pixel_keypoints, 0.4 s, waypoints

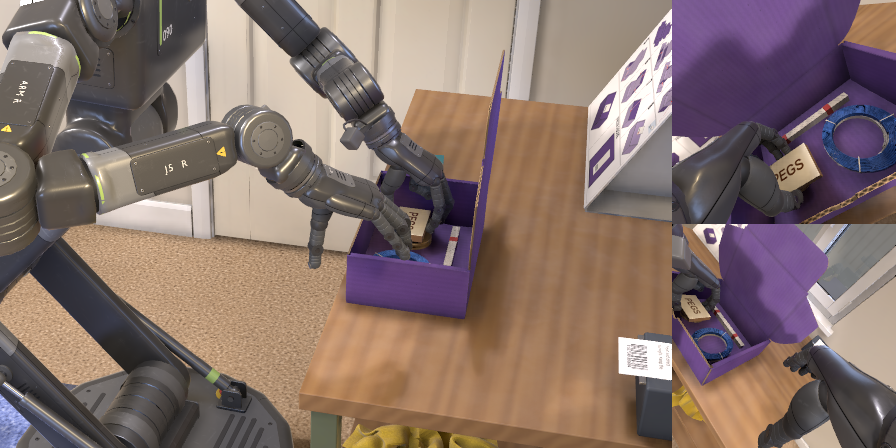R 27 34 1428, 11 85 52, 98 -19 11, 95, tips 15 -8 124, 21 102 126, 4 102 126, -13 102 121, -28 100 105. L 120 -6 1724, -3 86 50, -98 -13 17, 48, tips 15 -11 125, 24 -74 125, 7 -74 126, -10 -43 56, -22 -42 51. Base. Camera 1662, 2 -86 -50

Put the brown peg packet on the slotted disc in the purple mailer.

R510417500478551500561525500t500501500i500500500m500500500r500499500l500501500 L584320482553422485606434481t500508500i500489500m500489500r500501502l500501501 B500500500
